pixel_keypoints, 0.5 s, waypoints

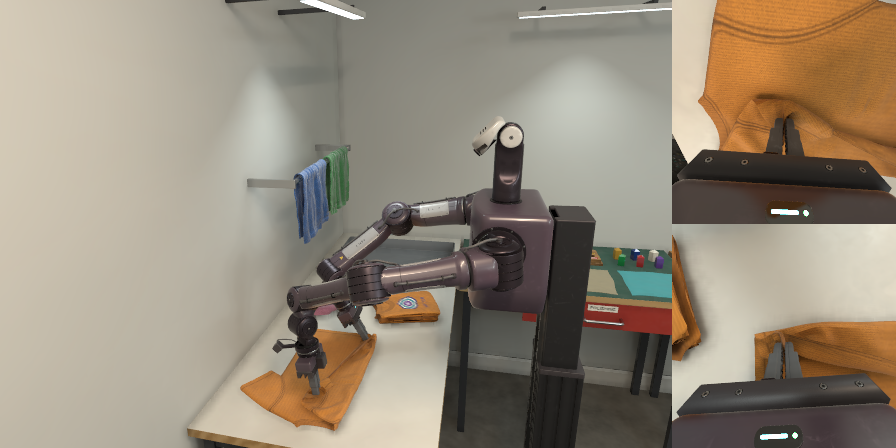R 100 384 1675, 51 85 13, -26 30 -92, 3. L -57 476 1404, 17 95 26, 26 -30 92, 4. Base. Camera 1713, -4 -95 -31

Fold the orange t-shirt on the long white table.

R511621500529662497528665503 L473689499481741496479745502 B500500500
